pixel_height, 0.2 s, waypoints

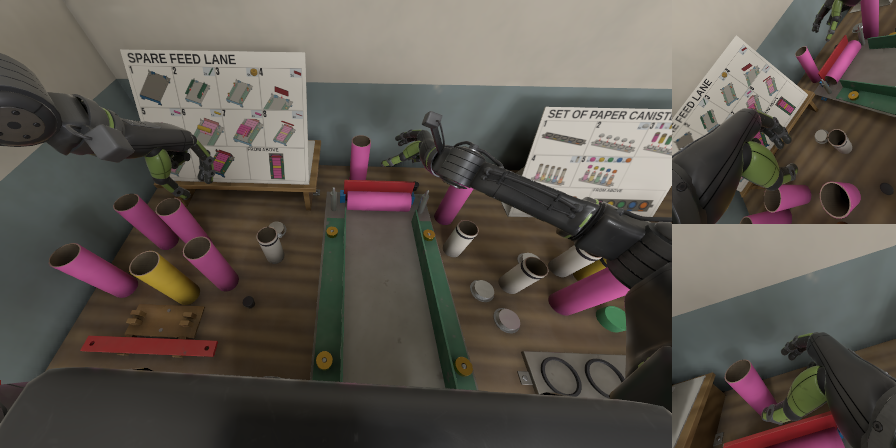R 153 424 532, -66 62 43, 51 -5 86, 83, tips 15 -2 124, 24 95 125, 6 95 125, -10 40 66, -21 39 59. L -250 318 309, 0 100 -1, -46 -1 -89, 30, tips 15 -24 124, 23 -69 125, 6 -69 125, -10 -40 66, -21 -39 60. Base. Head 3 55. Camera 608, 0 82 57, 100 0 0

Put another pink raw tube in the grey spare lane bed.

R385150172503502514501t500499500i500500500m500500500r500500500l500500500 L193183290500500500499t500500500m500500500r500500500l501500499 B500500500
